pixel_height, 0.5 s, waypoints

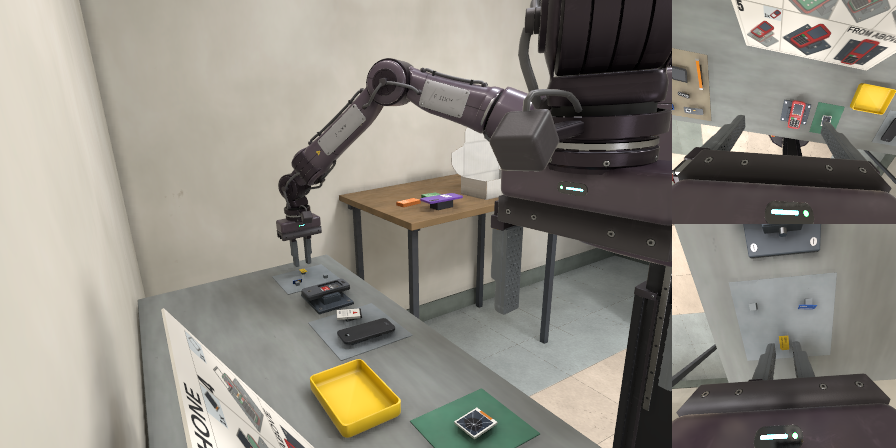R -122 424 1075, 0 100 0, -90 0 -44, 24. L 164 172 272, 0 100 0, -52 0 85, 110. Base. Camera 466, -2 29 96, 100 7 0

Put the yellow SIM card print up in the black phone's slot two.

R302267021 L577325294 B500500500
